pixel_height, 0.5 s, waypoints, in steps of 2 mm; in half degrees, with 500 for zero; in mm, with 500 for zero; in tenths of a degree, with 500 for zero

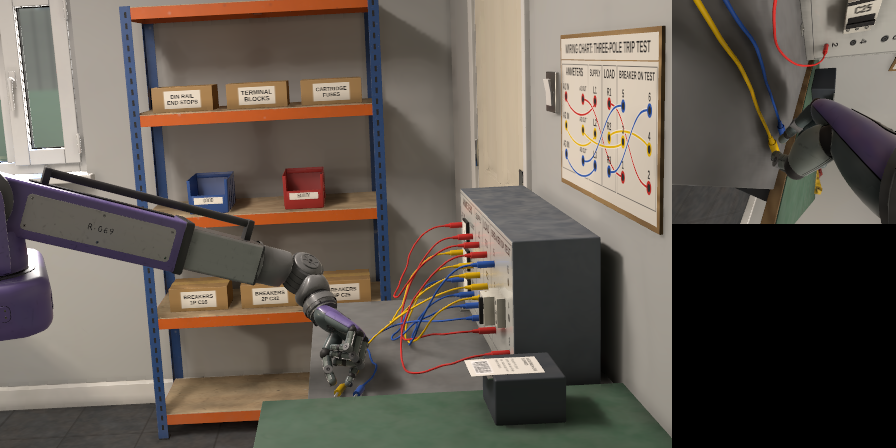R -20 569 1561, -22 74 -64, 96 3 -29, 1, tips 15 33 122, 16 62 122, 6 36 87, -9 31 78, -18 32 70. Base. Camera 1391, -1 18 98, 100 5 0

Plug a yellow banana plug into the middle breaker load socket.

R340383407500500500499t500504500i500497500m500501500r499500500l501501500
